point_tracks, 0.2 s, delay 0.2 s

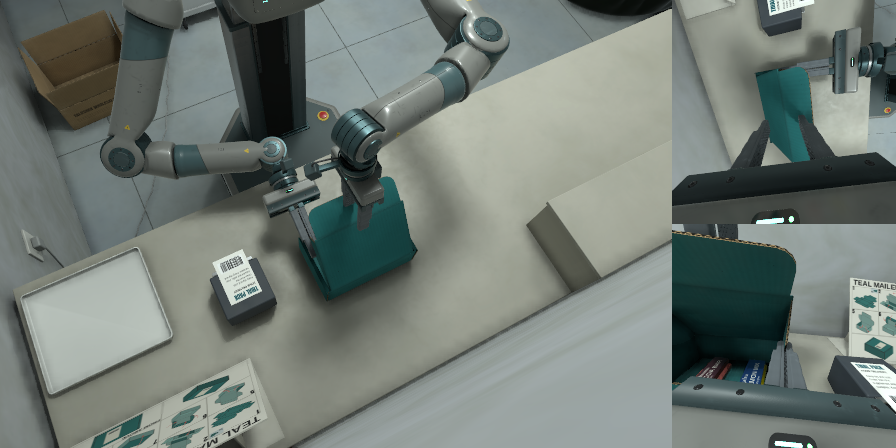R -49 64 1185, 40 90 -18, -91 38 -16, 2. L 42 -24 1075, 2 47 88, -44 -78 43, 54. Base. Camera 2084, 5 -36 -93
0: (294.0, 204.4, 1.207)
1: (318.4, 248.5, 1.187)
2: (309.8, 252.2, 1.183)
10: (355.8, 180.4, 0.969)
11: (347.0, 198.1, 1.090)
12: (363.2, 225.3, 1.059)
base: (0.000, 0.000, 0.000)

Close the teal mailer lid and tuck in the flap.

0: (294.7, 204.4, 1.206)
1: (318.8, 248.7, 1.185)
2: (310.8, 252.0, 1.182)
10: (351.2, 191.9, 1.033)
11: (344.0, 209.8, 1.153)
12: (359.3, 235.1, 1.119)
